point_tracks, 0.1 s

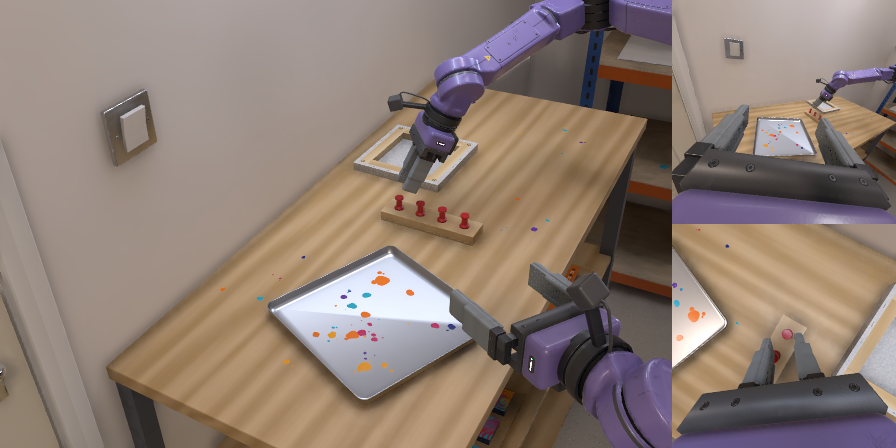R 138 -82 1411, -37 80 47, -14 -55 82, 30. L 175 72 798, -45 -43 78, 89 -25 38, 94. Base. Camera 819, -5 -82 -56
0: (436.0, 124.6, 1.354)
1: (411.1, 186.2, 1.391)
2: (405.3, 172.8, 1.432)
10: (579.8, 354.6, 0.704)
11: (541.8, 276.2, 0.819)
12: (455.2, 306.8, 0.776)
base: (0.000, 0.000, 0.000)

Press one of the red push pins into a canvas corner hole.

0: (432.6, 129.3, 1.362)
1: (407.8, 190.5, 1.398)
2: (402.1, 177.0, 1.439)
10: (579.6, 354.5, 0.704)
11: (541.7, 276.1, 0.819)
12: (455.1, 306.7, 0.776)
